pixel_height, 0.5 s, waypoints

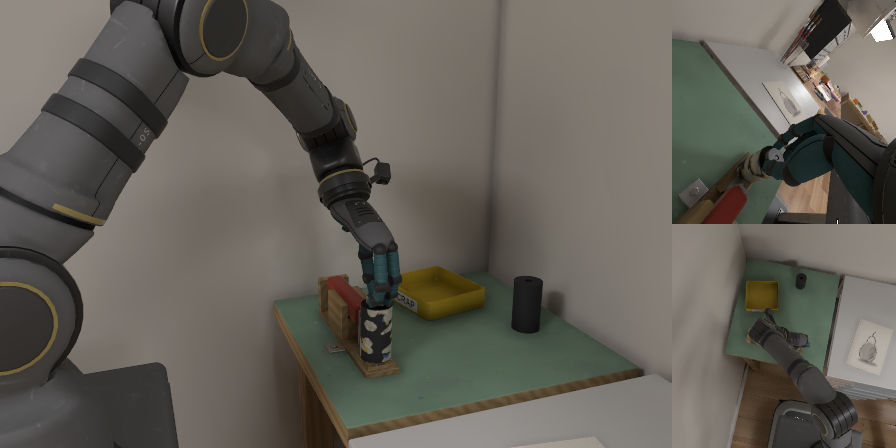R 41 291 698, 0 100 0, 42 0 -91, 15, tips 19 25 104, 21 54 105, 3 50 104. Base. Camera 388, -1 28 96, 100 2 0

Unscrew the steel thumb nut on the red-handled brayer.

R374293097500451499486t493529487i496481493m502488494
